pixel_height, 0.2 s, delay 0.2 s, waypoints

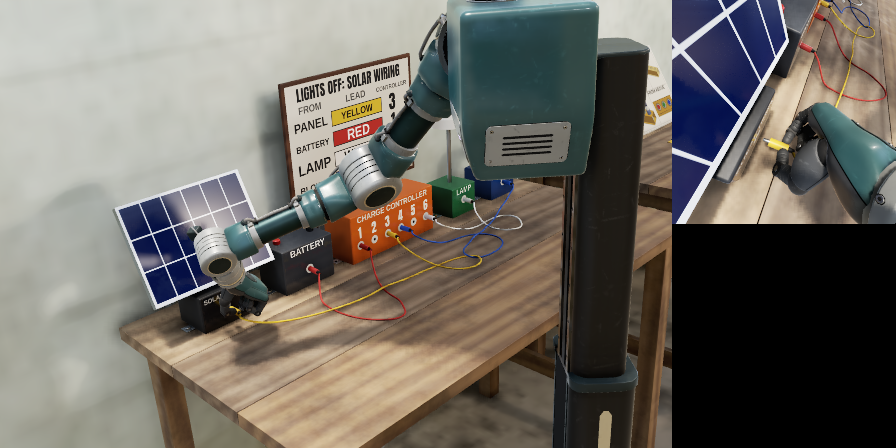R -267 734 1352, -34 93 14, 74 18 65, 1, tips 18 36 106, 18 58 107, 6 45 64, -11 43 57, -22 42 52. Base. Camera 770, -3 37 93, 100 8 0

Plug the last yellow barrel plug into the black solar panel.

R233313036500500500499t501503498i500496498m500499500r500501500l501500499 B500500500
